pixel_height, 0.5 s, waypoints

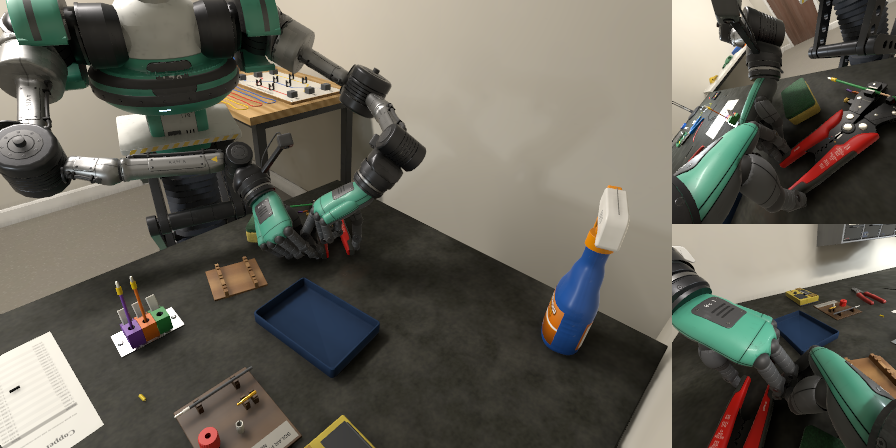R -39 444 595, 66 75 3, 4 0 -100, 0, tips 11 52 119, 16 56 126, 7 45 64, -10 42 56, -22 42 51. L -6 434 600, -3 100 -4, 100 3 8, 55, tips 18 -3 125, 22 -75 127, 4 -70 123, -10 -43 56, -22 -42 51. Base. Camera 457, 0 54 84, 100 0 0

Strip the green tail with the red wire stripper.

R315250012500496499501t509527483i510458473m500500499r500501500l500500500 L330246017502503499485t500455492i501501500m501493501r500500499l501501501 B500500500
